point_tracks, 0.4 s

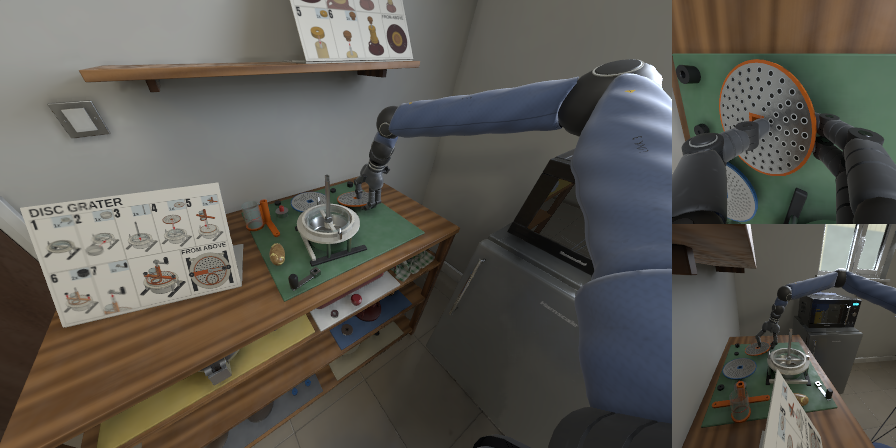R 117 -103 965, -16 59 79, 49 74 -46, 37, tips 0 -30 175, 15 30 177, -15 29 177. Base. Camera 545, 0 -79 -61
0: (369.9, 178.2, 0.870)
1: (358.5, 194.6, 0.978)
2: (365.7, 203.8, 0.952)
3: (0.000, -0.030, 0.175)
4: (0.015, 0.030, 0.177)
5: (-0.015, 0.029, 0.177)
base: (0.000, 0.000, 0.000)

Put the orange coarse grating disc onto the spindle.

0: (372.5, 180.5, 0.864)
1: (360.2, 195.4, 0.972)
2: (365.5, 203.2, 0.955)
3: (0.000, -0.022, 0.174)
4: (0.015, 0.023, 0.176)
5: (-0.015, 0.023, 0.176)
